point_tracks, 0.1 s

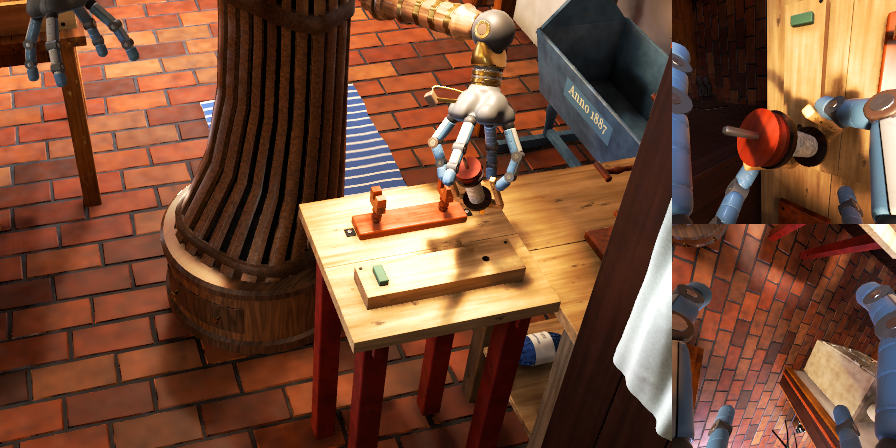R -510 -323 1807, 22 89 39, -12 43 -90, 195, tips 0 -110 179, 109 0 179, 0 109 179, -109 0 179. L 267 -91 1765, -12 98 18, -87 -19 45, 97, tips 0 58 178, 128 0 172, 0 -58 178, -118 0 176. Camera 1312, 4 -74 -67
0: (60.7, 3.2, 1.760)
1: (100.2, 48.7, 1.904)
2: (59.9, 77.2, 1.711)
3: (0.000, -0.110, 0.179)
4: (0.109, 0.000, 0.179)
5: (0.000, 0.109, 0.179)
6: (-0.109, 0.000, 0.179)
10: (480.0, 115.3, 1.744)
11: (443.4, 171.6, 1.791)
12: (499.6, 181.3, 1.738)
13: (0.000, 0.058, 0.178)
14: (0.128, 0.000, 0.172)
15: (0.000, -0.058, 0.178)
16: (-0.118, 0.000, 0.176)

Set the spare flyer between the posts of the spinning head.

0: (60.8, 3.1, 1.760)
1: (100.3, 48.6, 1.904)
2: (60.0, 77.2, 1.711)
10: (465.2, 110.9, 1.734)
11: (437.4, 165.1, 1.805)
12: (482.2, 176.2, 1.746)
13: (0.000, 0.032, 0.170)
14: (0.126, 0.000, 0.173)
15: (0.000, -0.019, 0.165)
16: (-0.116, 0.000, 0.177)
